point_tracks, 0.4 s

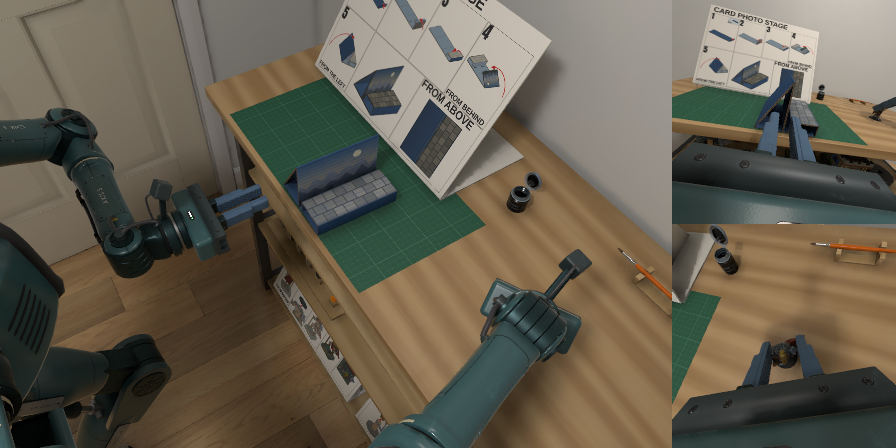R 274 117 810, 33 3 94, 85 42 -32, 34. L -125 -41 910, 87 -40 29, 49 72 -49, 16. Base. Camera 764, 1 -60 -80
0: (528.4, 316.2, 0.697)
1: (511.7, 297.2, 0.818)
2: (548.3, 314.8, 0.801)
10: (184.4, 227.2, 0.875)
11: (261.1, 204.9, 0.901)
12: (251.5, 189.1, 0.919)
base: (0.000, 0.000, 0.000)

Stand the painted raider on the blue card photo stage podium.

0: (509.0, 284.0, 0.668)
1: (489.4, 269.8, 0.789)
2: (522.6, 281.2, 0.778)
10: (184.3, 227.2, 0.875)
11: (261.0, 204.8, 0.901)
12: (251.4, 189.0, 0.919)
